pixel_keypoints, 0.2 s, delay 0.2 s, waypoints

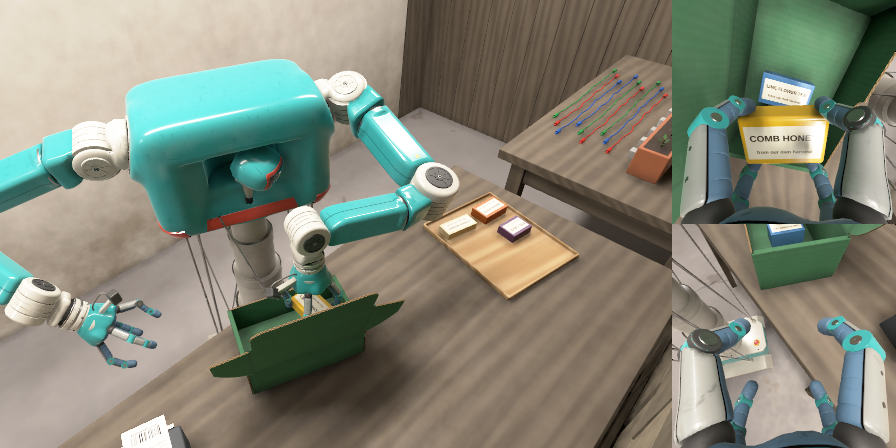R -400 237 946, 71 45 54, -38 89 -24, 91, tips 0 -52 123, 53 0 123, 0 53 123, -53 0 123. L -50 170 961, 1 74 68, -100 -6 8, 78, tips 0 49 123, 46 0 123, 0 -42 123, -40 0 123. Base. Camera 1676, -2 -74 -67

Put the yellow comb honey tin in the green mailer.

R250640500321631500295707500t500500500i501500500m500500500r500500500 L443576480430627486468640476t500486499i475498495m502523494r520498495 B499500501
